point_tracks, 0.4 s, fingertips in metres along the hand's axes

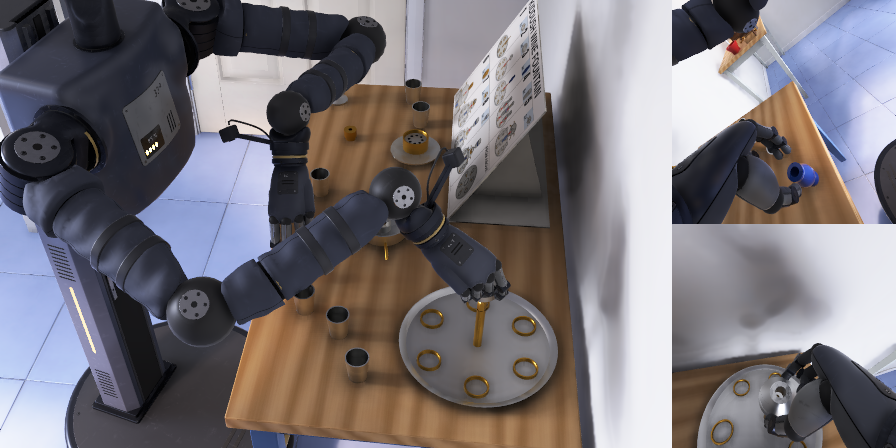R 223 91 1265, 30 50 82, 70 46 -54, 34, tips 15 11 124, 15 75 125, 6 45 63, -10 43 56, -22 41 51. L -88 29 1442, 3 73 68, 1 -68 73, 41, tips 15 -19 124, 24 -75 125, 7 -75 125, -10 -40 66, -22 -39 60. Base. Camera 1086, -4 -73 -68
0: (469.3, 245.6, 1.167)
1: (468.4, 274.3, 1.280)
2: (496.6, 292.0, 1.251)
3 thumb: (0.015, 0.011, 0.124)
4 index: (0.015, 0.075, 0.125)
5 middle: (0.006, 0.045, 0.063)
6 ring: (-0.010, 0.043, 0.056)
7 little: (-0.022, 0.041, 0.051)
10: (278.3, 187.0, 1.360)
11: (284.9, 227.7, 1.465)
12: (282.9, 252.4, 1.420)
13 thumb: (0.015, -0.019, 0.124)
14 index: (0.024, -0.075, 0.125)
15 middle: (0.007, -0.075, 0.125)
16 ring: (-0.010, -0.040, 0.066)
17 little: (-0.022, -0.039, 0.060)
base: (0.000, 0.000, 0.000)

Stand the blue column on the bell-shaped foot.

0: (470.1, 252.8, 1.174)
1: (473.2, 283.2, 1.282)
2: (493.4, 295.9, 1.262)
3 thumb: (0.016, 0.027, 0.122)
4 index: (0.016, 0.060, 0.122)
7 little: (-0.021, 0.040, 0.052)
10: (279.7, 195.5, 1.376)
11: (286.3, 237.8, 1.476)
12: (284.7, 257.8, 1.439)
13 thumb: (0.015, -0.024, 0.124)
14 index: (0.024, -0.070, 0.125)
15 middle: (0.007, -0.070, 0.125)
17 little: (-0.021, -0.040, 0.059)
